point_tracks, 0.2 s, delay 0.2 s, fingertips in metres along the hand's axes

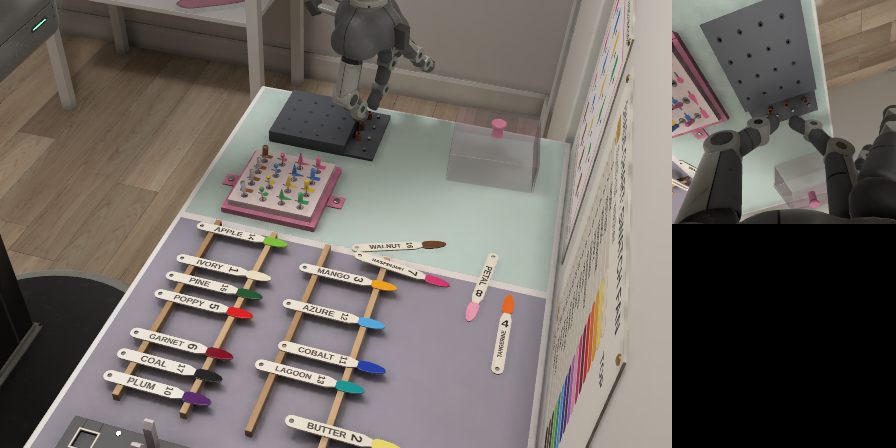R 47 -184 1191, 2 69 73, 60 -59 54, 12, tips 0 -19 176, 30 125 157, 0 17 178, -30 122 159. Base. Camera 739, 3 -73 -68
0: (366.9, 32.8, 1.103)
1: (360.1, 106.7, 1.182)
2: (372.3, 96.0, 1.199)
3 thumb: (0.000, -0.019, 0.176)
4 index: (0.030, 0.125, 0.157)
5 middle: (0.000, 0.017, 0.178)
6 ring: (-0.030, 0.122, 0.159)
base: (0.000, 0.000, 0.000)

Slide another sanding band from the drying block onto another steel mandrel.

0: (366.7, 36.8, 1.109)
1: (360.1, 110.1, 1.187)
2: (372.3, 99.3, 1.205)
3 thumb: (0.000, -0.018, 0.176)
6 ring: (-0.030, 0.126, 0.156)
